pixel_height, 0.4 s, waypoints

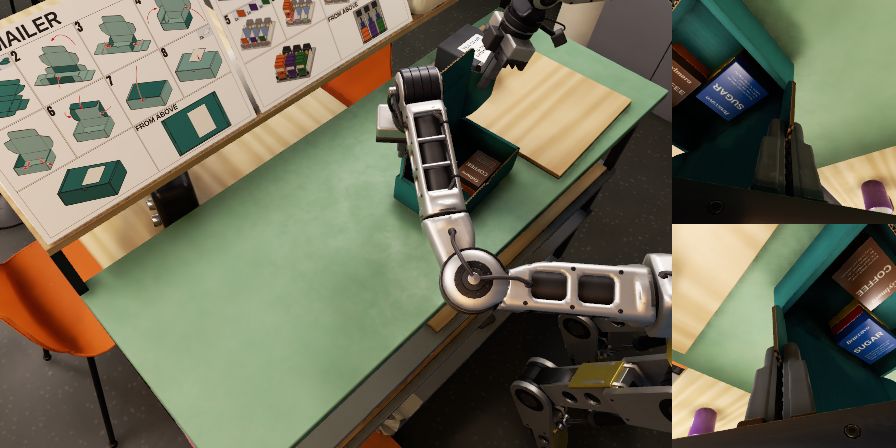R 291 760 901, -30 95 -5, 16 0 -99, 2. L 122 759 713, 2 95 31, -100 0 6, 2. Base. Camera 925, 0 81 59, 100 0 0

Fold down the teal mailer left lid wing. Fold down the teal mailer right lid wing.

R484084164502533503498 L411150166503468502498 B500500500
